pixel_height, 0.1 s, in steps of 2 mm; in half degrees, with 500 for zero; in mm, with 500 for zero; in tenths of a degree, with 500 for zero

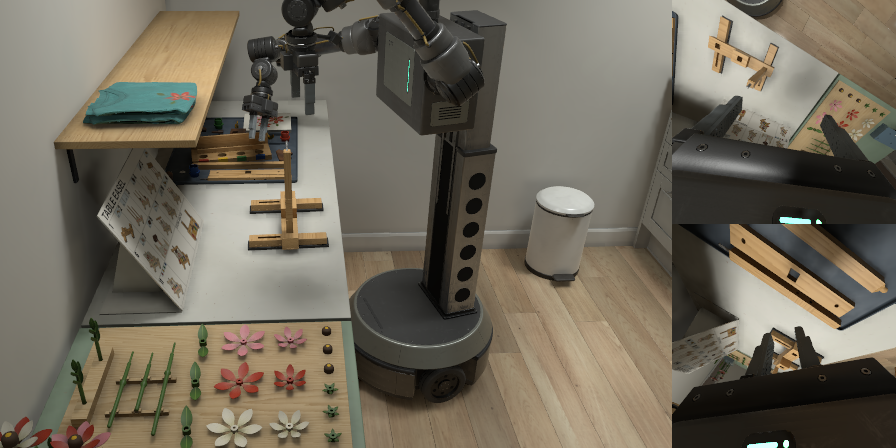R -246 810 1923, -10 82 -57, 68 47 56, 30. L -73 513 1429, 0 100 0, 31 0 -95, 110. Base. Camera 1734, 0 51 86, 100 -1 0

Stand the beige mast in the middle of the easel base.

R253139453519485515500 L302099611500500500500 B500500500
